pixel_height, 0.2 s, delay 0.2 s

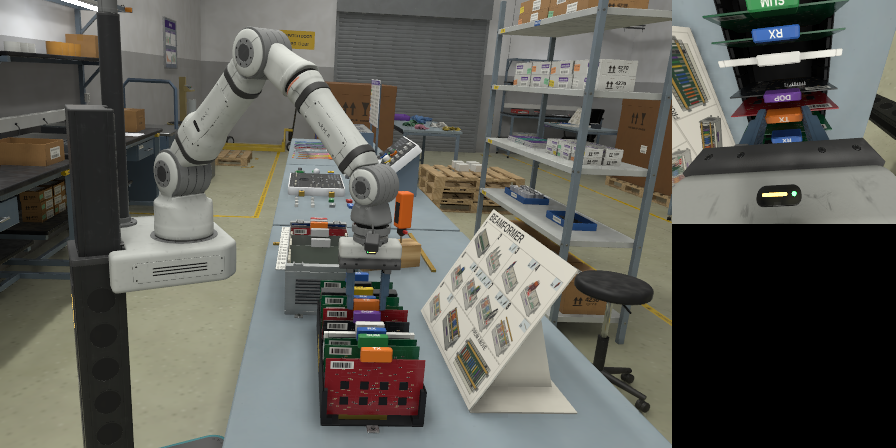R 76 407 977, 0 100 0, -100 0 -5, 49. Base. Camera 549, 1 26 97, 100 -5 0

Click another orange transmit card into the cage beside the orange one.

R368260222500500500490 B500500500
